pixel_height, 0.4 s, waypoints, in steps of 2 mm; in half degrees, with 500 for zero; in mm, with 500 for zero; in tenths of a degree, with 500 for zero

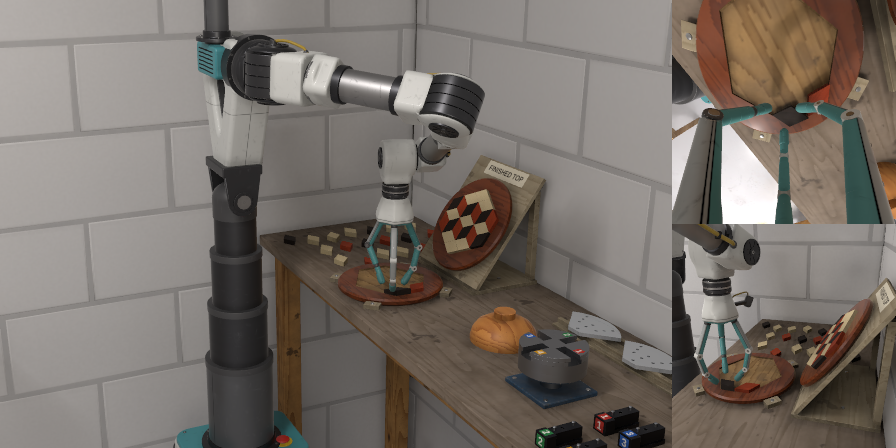R 129 753 1933, -1 100 0, 83 1 -56, 43, tips 0 -28 200, 24 14 199, -24 14 200. Base. Camera 1596, 0 30 95, 100 0 0

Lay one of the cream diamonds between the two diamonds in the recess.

R393276427506491501499t500500500i499501500m500500500 B500500500
